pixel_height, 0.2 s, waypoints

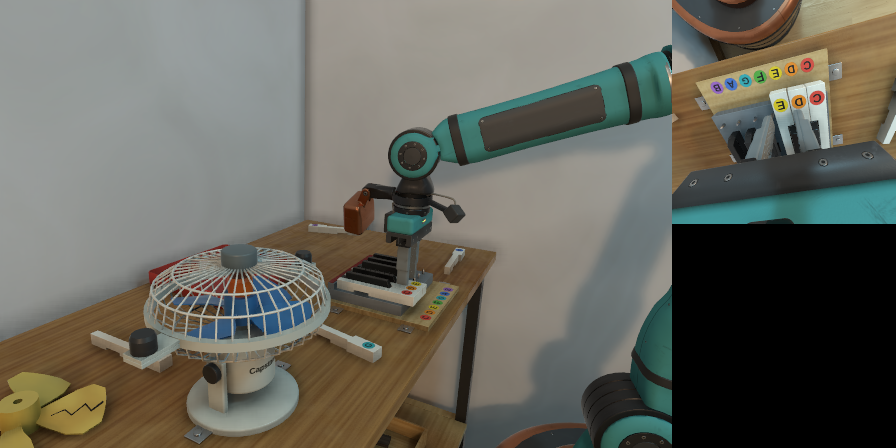R 138 311 787, 0 100 1, -49 0 -87, 29. Camera 373, 1 27 96, 100 -2 0

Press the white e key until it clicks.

R404270069500498500500
